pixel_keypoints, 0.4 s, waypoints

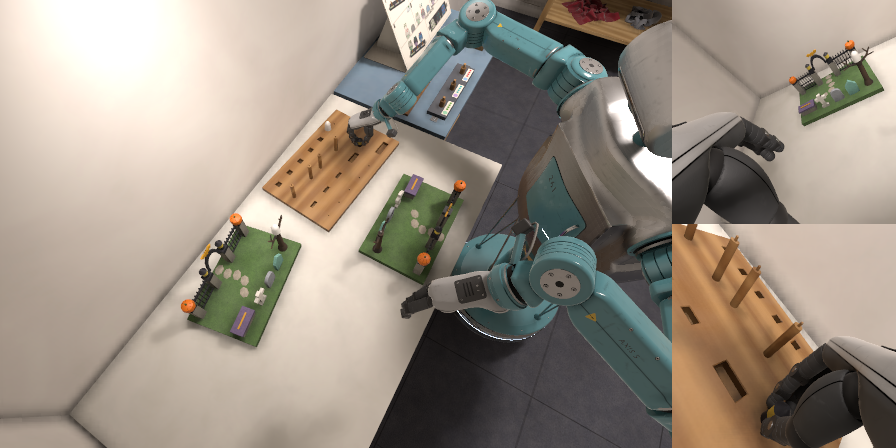R 78 -271 1147, 2 45 89, -96 -24 15, 8, tips 15 33 125, 22 57 126, 4 56 126. L 183 142 616, 2 45 89, 100 -9 2, 96, tips 15 12 123, 21 -106 124, 4 -106 125. Base. Camera 941, -2 -45 -89

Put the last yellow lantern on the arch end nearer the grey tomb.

R524331488526373489520371488t501509497i499493498m500498499 B500500500
